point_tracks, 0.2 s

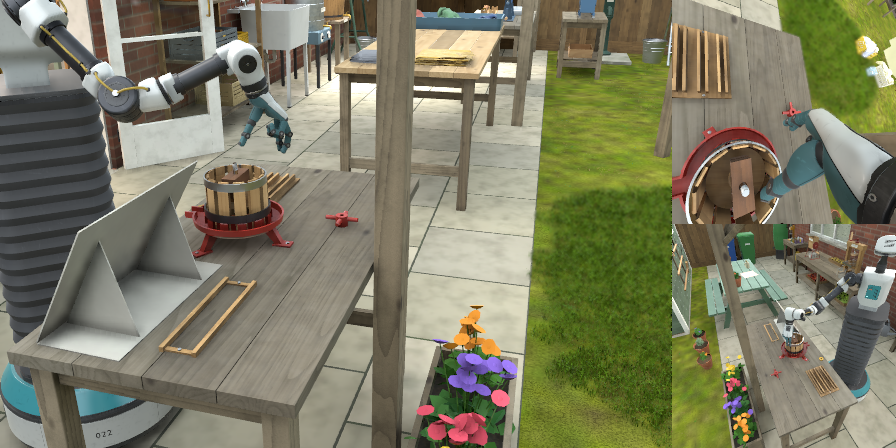R -186 -202 1722, -23 95 22, 79 5 61, 96, tips 15 -12 123, 24 105 124, 6 105 125, -11 40 69, -21 38 62. Base. Camera 1509, -1 -92 -40
0: (271.6, 97.0, 1.697)
1: (241.9, 140.8, 1.687)
2: (281.1, 146.4, 1.758)
3: (0.015, -0.012, 0.123)
4: (0.024, 0.105, 0.124)
5: (0.006, 0.105, 0.125)
6: (-0.011, 0.040, 0.069)
7: (-0.021, 0.038, 0.062)
base: (0.000, 0.000, 0.000)

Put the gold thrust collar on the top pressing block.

0: (269.3, 96.5, 1.701)
1: (241.5, 140.7, 1.693)
2: (278.0, 145.5, 1.761)
3: (0.015, -0.003, 0.124)
4: (0.024, 0.095, 0.125)
5: (0.006, 0.096, 0.125)
6: (-0.010, 0.040, 0.067)
7: (-0.021, 0.039, 0.059)
